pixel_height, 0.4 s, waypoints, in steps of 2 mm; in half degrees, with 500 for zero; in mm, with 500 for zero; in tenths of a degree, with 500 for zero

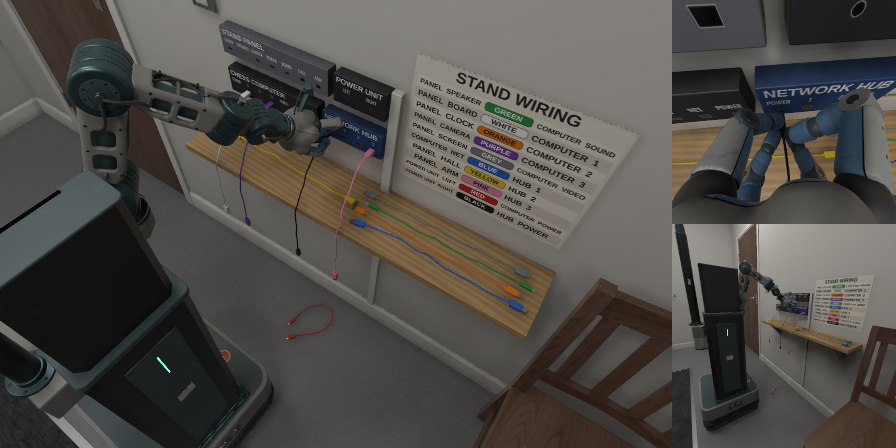R -33 769 866, 50 65 57, 23 53 -81, 8, tips 0 -13 158, 21 0 124, 0 13 160, -18 0 160. Base. Camera 1693, 0 80 61, 100 0 0

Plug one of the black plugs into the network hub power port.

R323132463501500499492t500499500i500500500m500493497r508500497 B500500500
